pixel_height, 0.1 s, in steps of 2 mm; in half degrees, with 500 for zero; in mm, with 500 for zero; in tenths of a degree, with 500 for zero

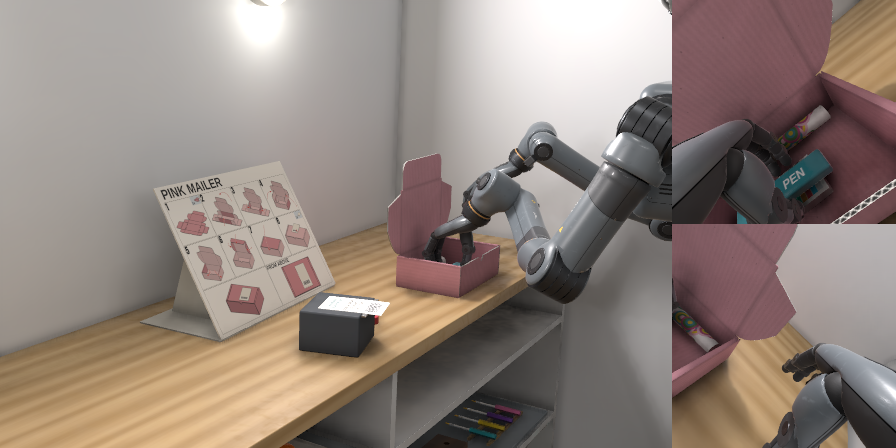R 391 437 2101, -3 100 2, -92 -4 40, 96, tips 17 -13 122, 29 106 123, 6 107 125, -18 107 121. L 271 522 1887, 0 100 0, 85 0 -52, 39, tips 16 -19 124, 26 -75 125, 6 -73 125, -15 -74 121. Base. Camera 1406, 0 22 98, 100 -2 0

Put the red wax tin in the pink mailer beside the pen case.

R489211485t500500500i500499500m500500500r500500500 L450263447500500500499t500500500i500501500m500500500r500500500 B500500500
